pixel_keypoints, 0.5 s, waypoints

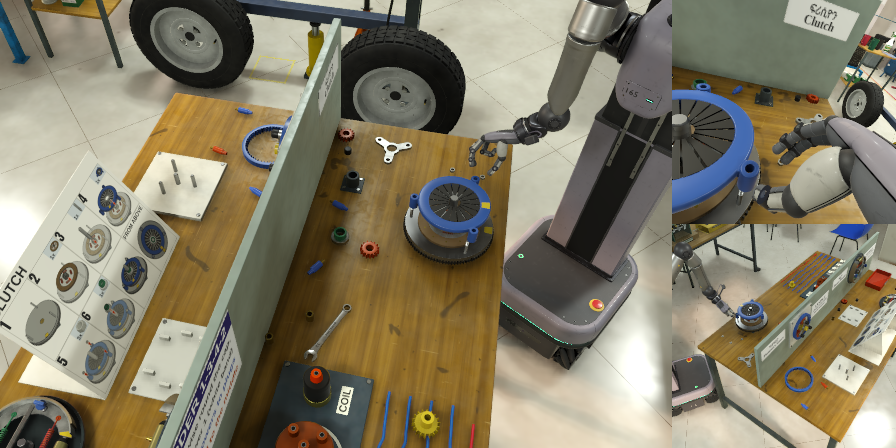R 354 -139 1526, -32 85 41, -78 -49 40, 34, tips 13 16 104, 20 63 105, 5 62 105, -8 34 55. Base. Camera 1244, 0 -63 -78

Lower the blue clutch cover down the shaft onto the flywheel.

R657371512645444513629431511t500500500i500500500m500500500r500500499 B500500500
